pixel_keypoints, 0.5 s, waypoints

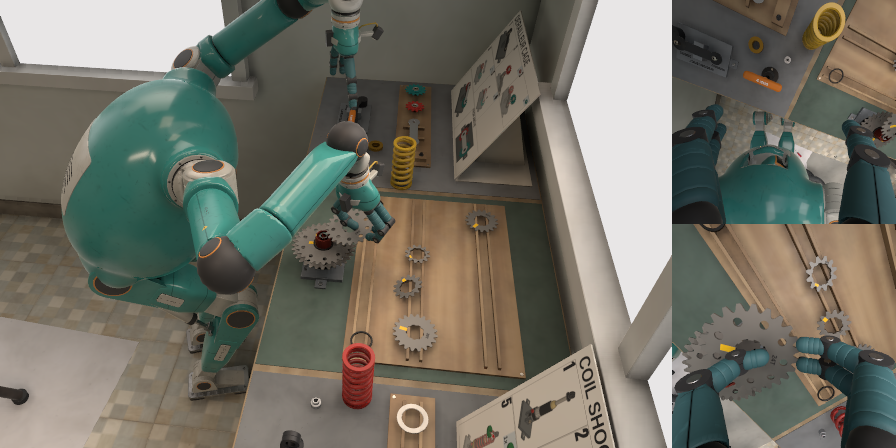R 58 17 1199, 16 69 71, 81 31 -49, 26, tips 0 -23 130, 12 20 131, -12 20 131. L 20 -314 1336, 0 72 70, 22 68 -70, 126, tips 0 75 145, 12 -74 147, -12 -74 147. Base. Camera 958, 0 -72 -70

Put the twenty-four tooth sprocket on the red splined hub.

R493441516497507506512502524t500504498i500497499m500497499 L508217500516317500501268500 B499500500
